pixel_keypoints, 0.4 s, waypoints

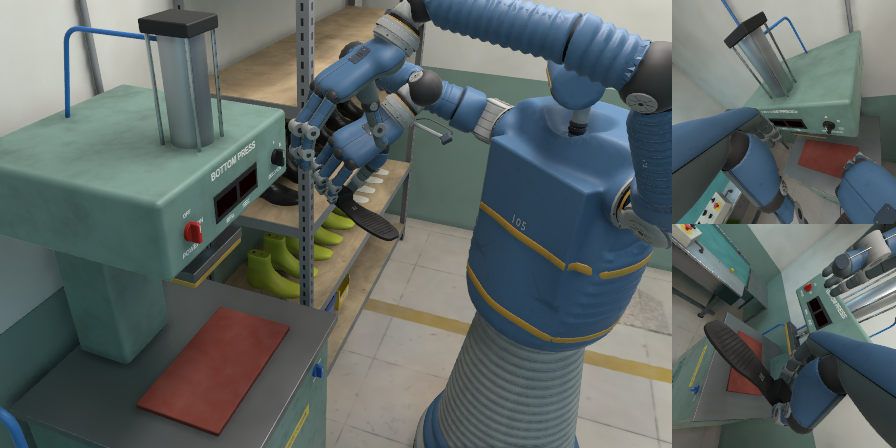R 14 -83 1390, -36 63 68, -74 25 -62, 39, tips 26 42 197, 37 109 199, 7 105 199, -22 103 194. L 11 -159 1143, -2 85 52, 91 -20 36, 154, tips 26 17 196, 37 -167 198, 7 -168 200, -22 -169 194. Camera 1897, 2 -85 -52

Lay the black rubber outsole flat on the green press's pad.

R499498497494540497478542510t502529492i500485496m500488496r500500500 L506295499542372500465391500
